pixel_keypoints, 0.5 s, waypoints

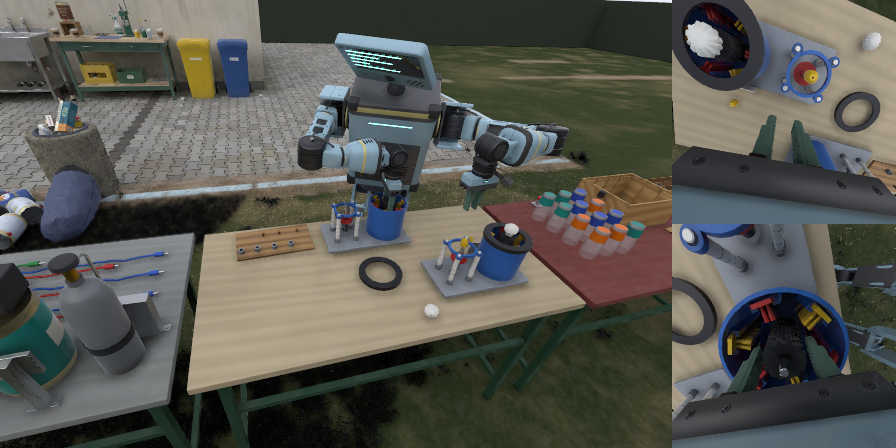R 209 -82 1267, -5 81 59, -14 -59 79, 58. L 454 -61 1060, -4 81 59, -94 16 -29, 23. Base. Camera 833, 4 -80 -59

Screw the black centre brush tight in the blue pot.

R555429499560471519541465482 B500500500
